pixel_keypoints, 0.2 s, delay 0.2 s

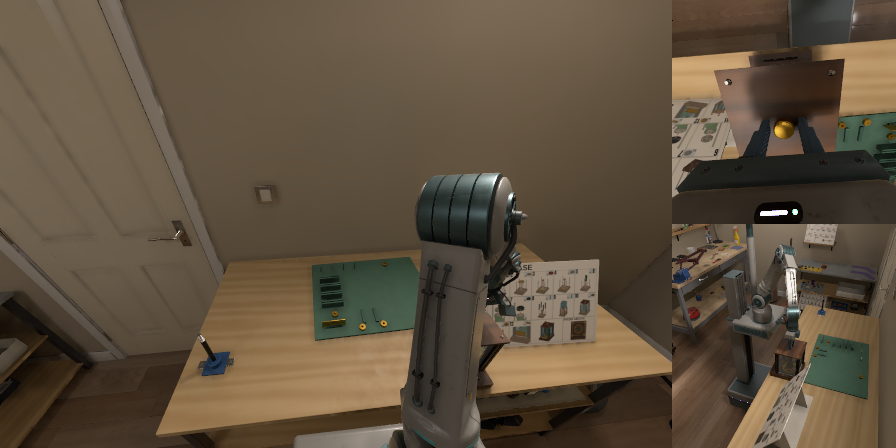R 386 268 659, 0 83 55, -99 6 -9, 40. Base. Camera 811, 0 -83 -55

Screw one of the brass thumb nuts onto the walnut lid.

R640570505635612505618618497 B500500500
